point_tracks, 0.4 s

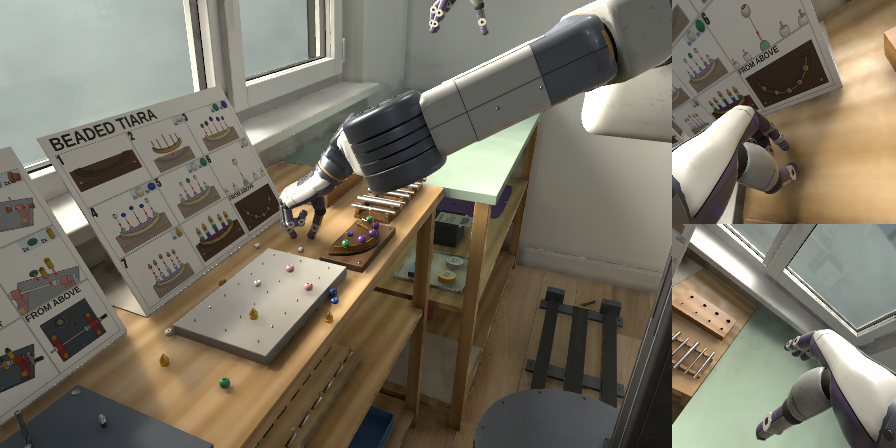R 281 -446 1183, 1 90 44, -89 -19 41, 96, tips 15 -12 123, 21 106 124, 4 106 125, -13 107 122, -28 104 102. L -65 17 1016, 1 90 44, 100 3 -8, 9, tips 15 -31 124, 15 -65 125, 6 -43 74, -10 -40 66, -21 -39 59. Base. Camera 475, -1 -90 -44
0: (463.0, -30.7, 1.131)
1: (483.3, 28.7, 1.160)
2: (433.1, 26.8, 1.207)
3: (0.015, -0.012, 0.123)
4: (0.021, 0.106, 0.124)
5: (0.004, 0.106, 0.125)
6: (-0.013, 0.107, 0.122)
7: (-0.028, 0.104, 0.102)
10: (299.4, 174.3, 0.963)
11: (308.9, 232.1, 1.014)
12: (294.5, 231.6, 1.017)
13: (0.015, -0.031, 0.124)
14: (0.015, -0.065, 0.125)
15: (0.006, -0.043, 0.074)
16: (-0.010, -0.040, 0.066)
17: (-0.021, -0.039, 0.059)
base: (0.000, 0.000, 0.000)

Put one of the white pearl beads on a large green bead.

0: (463.0, -30.8, 1.130)
1: (483.3, 28.6, 1.159)
2: (433.1, 26.7, 1.207)
10: (299.4, 168.1, 0.954)
11: (308.4, 227.3, 1.003)
12: (294.1, 226.7, 1.006)
13: (0.015, -0.030, 0.124)
14: (0.015, -0.063, 0.125)
16: (-0.011, -0.040, 0.066)
17: (-0.021, -0.038, 0.059)
